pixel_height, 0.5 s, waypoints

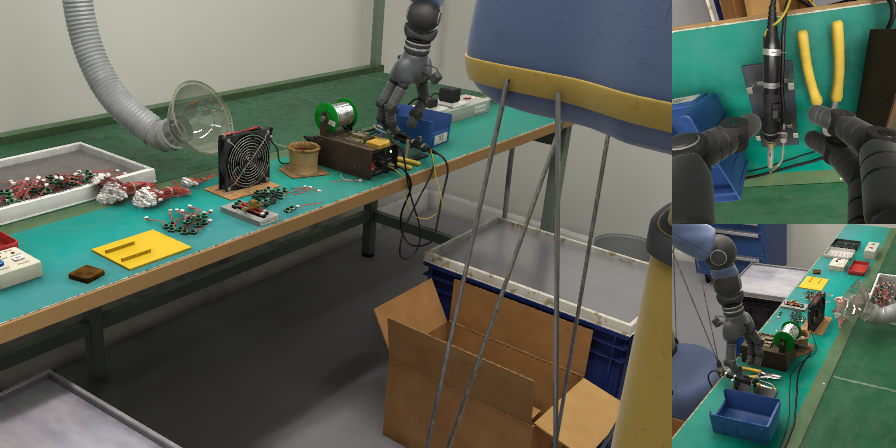R 180 486 1879, -11 98 15, -78 1 -63, 47, tips 0 -36 177, 15 34 178, -15 34 178. Camera 574, 2 37 93, 100 -4 0

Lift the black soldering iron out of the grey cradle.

R403130062502500502500t500500499i500500500m500500500
